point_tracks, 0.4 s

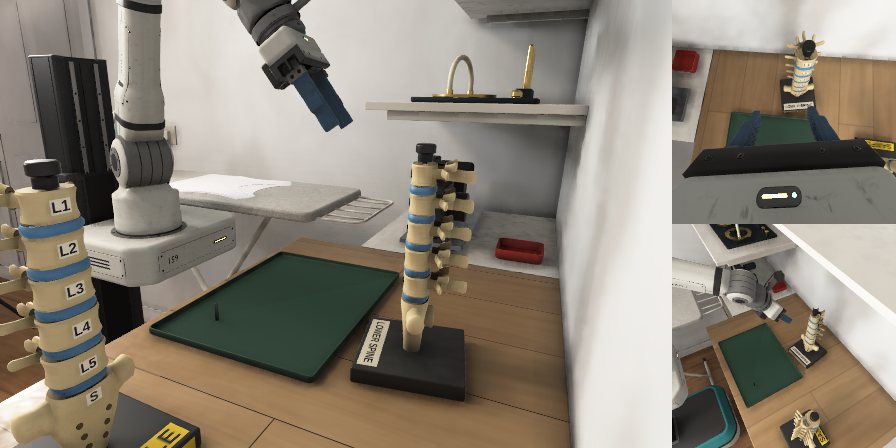R 0 -142 583, 55 83 8, -26 26 -93, 67. Camera 1163, 1 -96 -28
0: (285.5, 41.4, 0.574)
1: (342.7, 117.2, 0.624)
2: (325.8, 119.2, 0.543)

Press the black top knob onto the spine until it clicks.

0: (281.8, 42.8, 0.579)
1: (339.5, 118.0, 0.635)
2: (319.6, 120.6, 0.542)
